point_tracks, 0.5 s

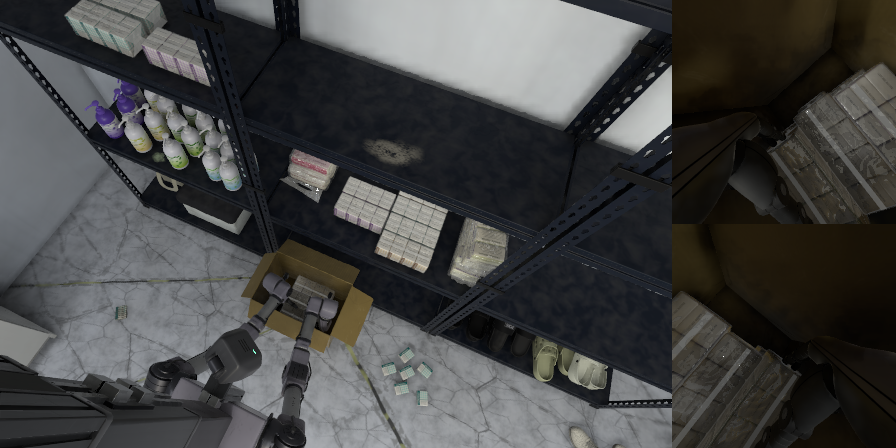R -107 458 1921, -73 16 67, 56 70 44, 96, tips 15 -12 123, 26 104 125, 5 107 125, -11 40 66, -27 37 59. L -234 404 1941, 59 69 42, 71 -19 -68, 96, tips 15 12 123, 26 -105 125, 5 -106 125, -11 -40 66, -27 -38 59. Base. Camera 2152, 3 -42 -91
0: (330.8, 318.4, 1.841)
1: (305.6, 311.2, 1.895)
2: (319.8, 325.5, 1.947)
3: (0.015, -0.012, 0.123)
4: (0.026, 0.104, 0.125)
5: (0.005, 0.107, 0.125)
6: (-0.011, 0.040, 0.066)
7: (-0.027, 0.037, 0.059)
10: (270.5, 290.9, 1.890)
11: (294.4, 305.6, 1.902)
12: (279.4, 306.7, 1.980)
13: (0.015, 0.012, 0.123)
14: (0.026, -0.105, 0.125)
15: (0.005, -0.106, 0.125)
16: (-0.011, -0.040, 0.066)
17: (-0.027, -0.038, 0.059)
base: (0.000, 0.000, 0.000)

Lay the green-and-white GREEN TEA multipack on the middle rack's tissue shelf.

0: (332.2, 314.4, 1.818)
1: (306.3, 306.8, 1.868)
2: (319.9, 321.3, 1.923)
4: (0.026, 0.105, 0.125)
5: (0.005, 0.102, 0.126)
6: (-0.011, 0.040, 0.067)
7: (-0.027, 0.038, 0.059)
10: (269.9, 286.4, 1.867)
11: (294.3, 300.9, 1.875)
12: (279.7, 302.9, 1.955)
14: (0.026, -0.104, 0.125)
15: (0.005, -0.104, 0.126)
16: (-0.011, -0.040, 0.067)
